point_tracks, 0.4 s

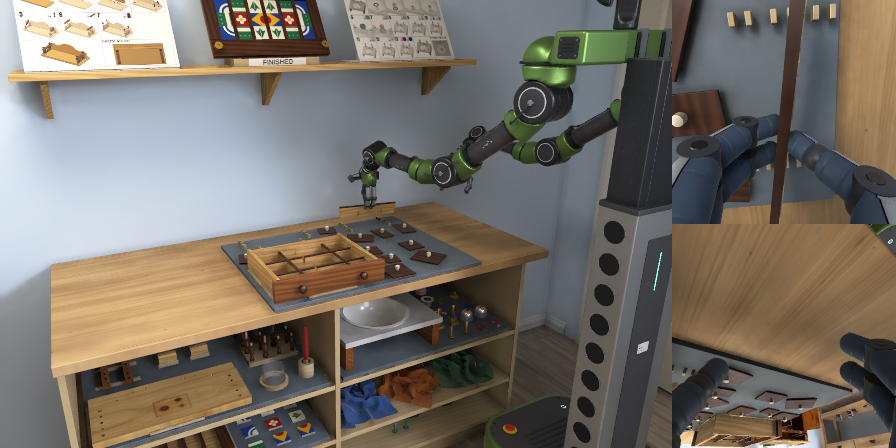R 486 -147 2228, -19 97 -15, 92 12 -38, 83, tips 0 -51 146, 12 49 147, -12 50 146. L 124 -76 2141, 0 94 35, -29 -34 90, 1, tips 0 9 144, 12 -9 147, -12 -9 147. Base. Camera 723, -1 -95 -32
0: (457.9, 159.3, 2.247)
1: (440.9, 186.0, 2.248)
2: (466.1, 188.3, 2.209)
3: (0.000, -0.051, 0.146)
4: (0.012, 0.049, 0.147)
5: (-0.012, 0.050, 0.146)
10: (367.3, 174.3, 2.099)
11: (365.7, 202.9, 2.151)
12: (367.5, 204.5, 2.132)
13: (0.000, 0.009, 0.144)
14: (0.012, -0.009, 0.147)
15: (-0.012, -0.009, 0.147)
base: (0.000, 0.000, 0.000)

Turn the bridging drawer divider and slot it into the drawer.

0: (457.9, 159.3, 2.247)
1: (440.8, 186.0, 2.249)
2: (466.2, 188.3, 2.209)
4: (0.012, 0.050, 0.147)
5: (-0.012, 0.050, 0.147)
10: (372.9, 171.9, 2.089)
11: (372.4, 201.0, 2.137)
12: (372.3, 202.5, 2.119)
13: (0.000, -0.020, 0.126)
14: (0.012, 0.018, 0.132)
15: (-0.012, 0.018, 0.132)
